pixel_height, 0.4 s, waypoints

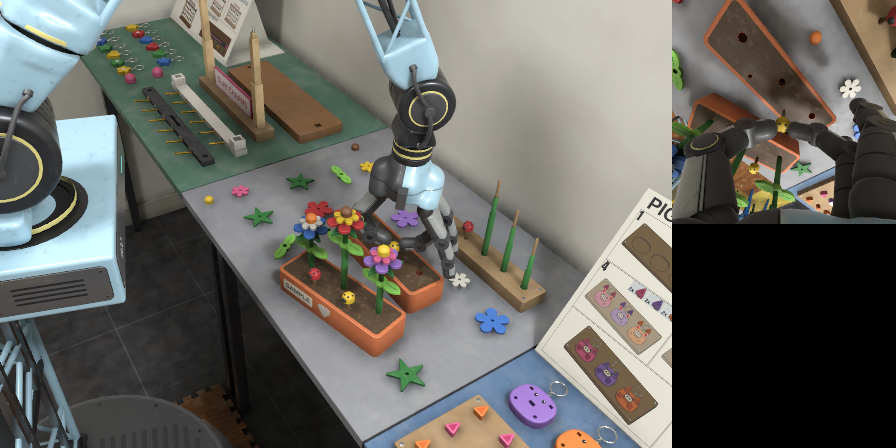R 112 700 816, -6 100 0, 97 5 -23, 12, tips 0 -21 158, 30 94 177, 0 15 160, -30 94 177. Camera 794, 1 63 78, 100 -2 0

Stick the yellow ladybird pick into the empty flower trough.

R394252077500500500488t500501499i500500500m500498499r500500500
